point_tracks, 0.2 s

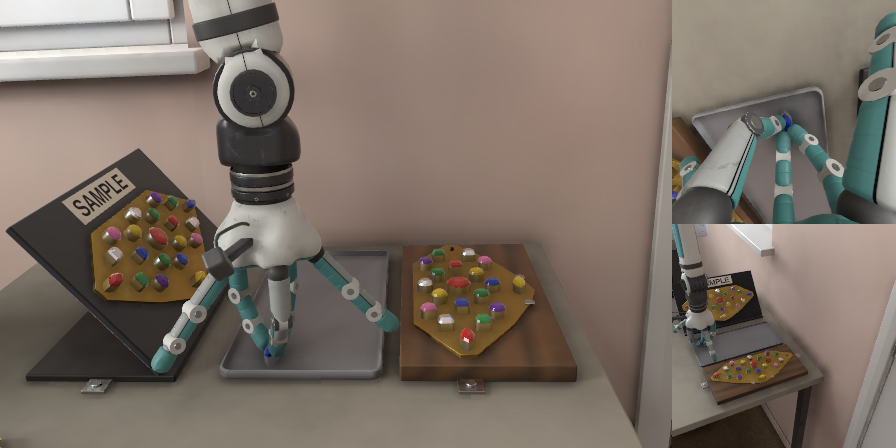R -62 115 725, 4 95 31, -29 -29 91, 6, tips 0 -11 147, 113 -37 129, 8 9 147, -7 8 147, -111 -36 131. Base. Camera 1100, -5 -95 -31
0: (264.8, 224.2, 0.688)
1: (276.4, 342.2, 0.713)
2: (270.9, 331.0, 0.737)
3: (0.000, -0.011, 0.147)
4: (0.113, -0.037, 0.129)
5: (0.008, 0.009, 0.147)
6: (-0.007, 0.008, 0.147)
7: (-0.111, -0.036, 0.131)
base: (0.000, 0.000, 0.000)

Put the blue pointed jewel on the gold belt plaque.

0: (276.3, 224.0, 0.686)
1: (287.1, 342.1, 0.712)
2: (281.7, 331.3, 0.735)
3: (0.000, -0.012, 0.147)
4: (0.112, -0.037, 0.129)
5: (0.006, 0.009, 0.145)
6: (-0.005, 0.009, 0.146)
7: (-0.113, -0.036, 0.129)
